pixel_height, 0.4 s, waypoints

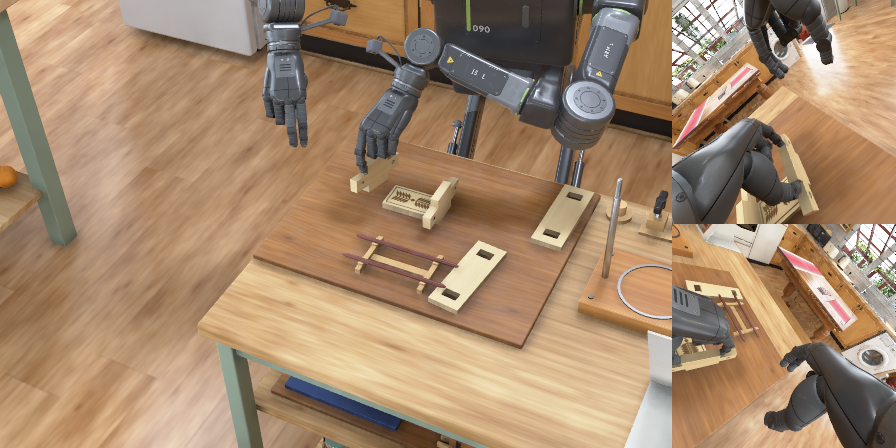R -136 1067 1490, 0 100 0, 2 0 -100, 70, tips 15 4 125, 24 89 126, 7 89 125, -10 40 66, -21 39 60. L 1 1147 1486, -10 99 -5, 64 10 76, 36, tips 15 -12 125, 15 -81 125, 6 -44 65, -10 -42 58, -22 -41 52. Base. Camera 1251, -4 66 75, 100 6 0

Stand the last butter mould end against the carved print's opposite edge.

R298125184500500500499t500500500i500500500m500500500r500500500l500500500 L379161098515478505485t500492499i500508499m500500501r500500501l500501501 B500500500
